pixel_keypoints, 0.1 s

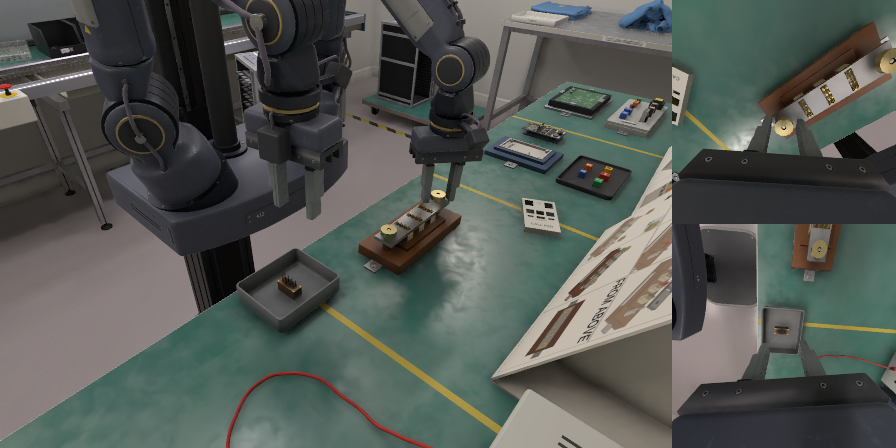R -51 -28 558, 0 81 59, 84 32 -44, 43. L 181 -54 761, -1 81 59, -99 7 -10, 35. Base. Camera 461, 0 -81 -59

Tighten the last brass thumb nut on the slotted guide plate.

R455334500 L610359499594457494607449504 B500500500
